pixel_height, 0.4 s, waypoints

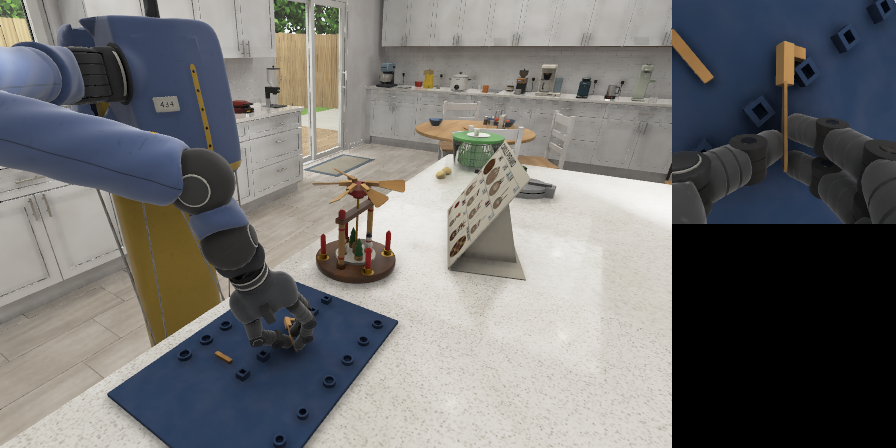R -83 492 563, 26 92 31, 91 -34 24, 0, tips 0 -10 176, 15 9 177, -15 10 178. Base. Camera 530, 0 42 91, 100 0 0

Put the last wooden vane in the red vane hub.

R288320077t500513494i500491496m500490496 B500500500
